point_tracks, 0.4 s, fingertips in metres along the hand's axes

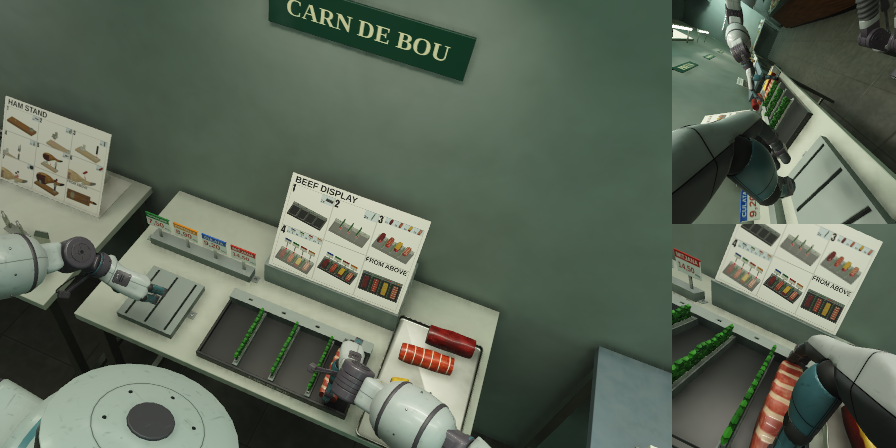R 6 407 1565, -26 58 78, 37 -68 63, 119, tips 21 -27 145, 30 136 150, 6 136 151. L -522 187 1568, 9 24 97, -92 -34 17, 23, tips 21 -36 153, 30 -79 154, 6 -79 155. Base. Camera 1492, 11 -66 -75
0: (349.2, 352.8, 1.472)
1: (327.5, 391.8, 1.521)
2: (346.1, 349.4, 1.608)
3 thumb: (0.021, -0.027, 0.145)
4 index: (0.030, 0.136, 0.150)
5 middle: (0.006, 0.136, 0.151)
10: (127.6, 284.7, 1.451)
11: (140.3, 287.6, 1.571)
12: (153.6, 293.1, 1.564)
13 thumb: (0.021, -0.036, 0.153)
14 index: (0.030, -0.079, 0.154)
15 middle: (0.006, -0.079, 0.155)
base: (0.000, 0.000, 0.000)

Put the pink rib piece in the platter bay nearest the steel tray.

0: (349.4, 353.2, 1.472)
1: (327.7, 392.2, 1.522)
2: (346.3, 349.7, 1.609)
3 thumb: (0.020, -0.024, 0.146)
4 index: (0.029, 0.126, 0.153)
5 middle: (0.006, 0.130, 0.152)
10: (127.5, 284.7, 1.451)
11: (140.2, 287.5, 1.571)
12: (153.5, 293.1, 1.564)
